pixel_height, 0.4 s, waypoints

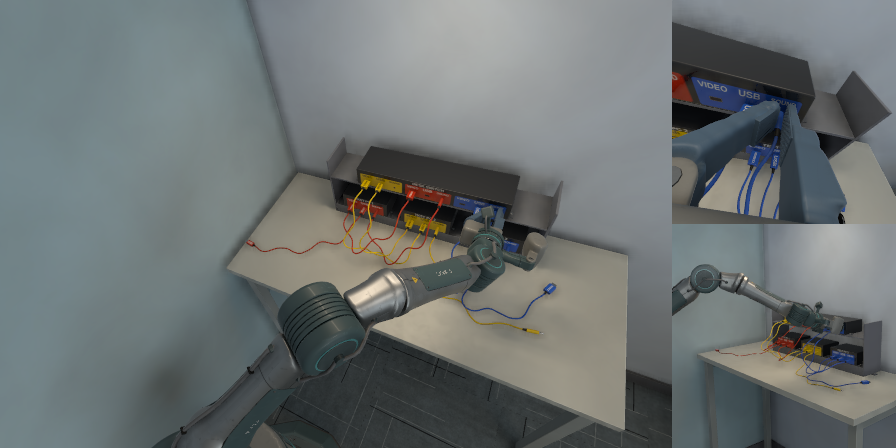R 315 748 601, 43 35 83, 88 3 -47, 8. Base. Camera 945, -10 77 63, 99 13 0

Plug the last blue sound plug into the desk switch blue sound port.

R495213197500499500515 B500500500
